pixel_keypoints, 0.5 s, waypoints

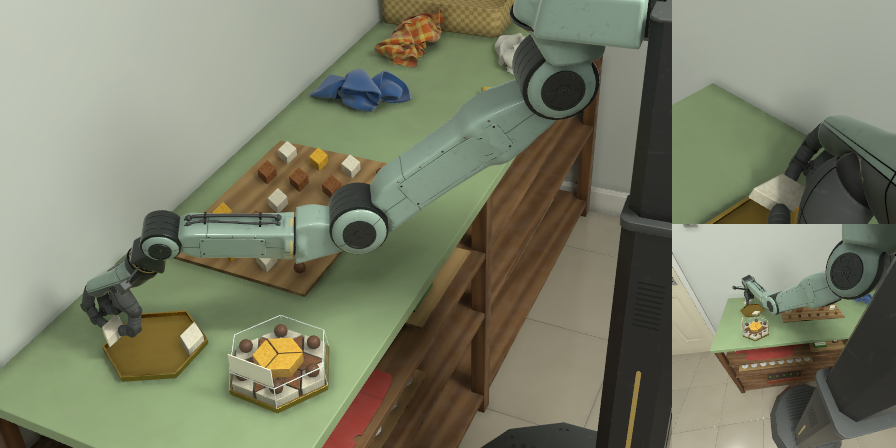R -418 203 1788, 0 89 46, -87 -23 44, 15, tips 23 32 129, 23 79 130, 8 54 76, -14 52 68. Base. Camera 1996, -8 -81 -58

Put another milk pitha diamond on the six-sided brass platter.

R276596509287678511279673507t500503499i500496499m500500500r500500500 B500500500
